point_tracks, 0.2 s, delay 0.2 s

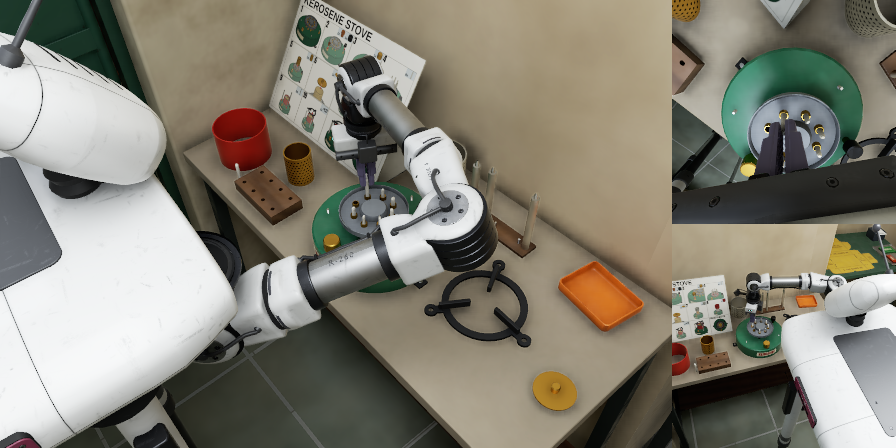R 59 -88 1202, 8 68 73, 99 -15 3, 5. Base. Camera 1773, -8 -68 -73
0: (362.8, 127.6, 1.115)
1: (359.2, 178.1, 1.202)
2: (372.0, 176.2, 1.203)
base: (0.000, 0.000, 0.000)

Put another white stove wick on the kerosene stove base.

0: (363.4, 139.2, 1.134)
1: (356.8, 188.6, 1.221)
2: (375.6, 185.8, 1.222)
